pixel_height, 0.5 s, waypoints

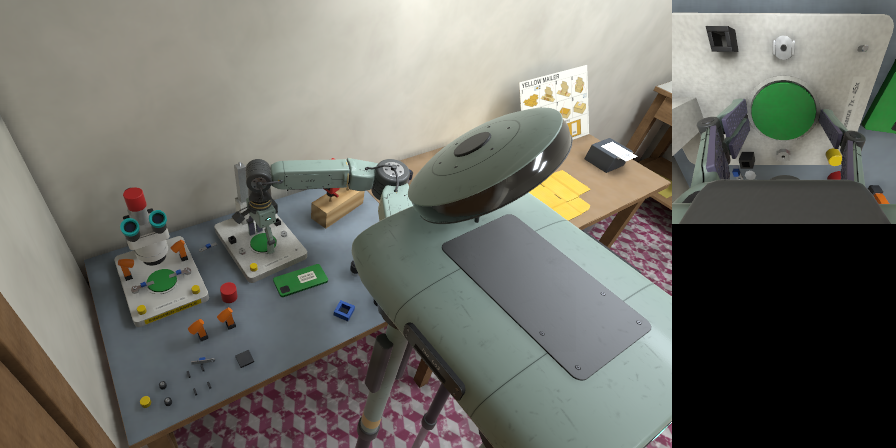R -162 994 953, 0 100 0, 56 0 -83, 88. Base. Camera 1036, 4 69 72, 100 -6 0

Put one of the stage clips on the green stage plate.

R260235061500501500463 B500500500
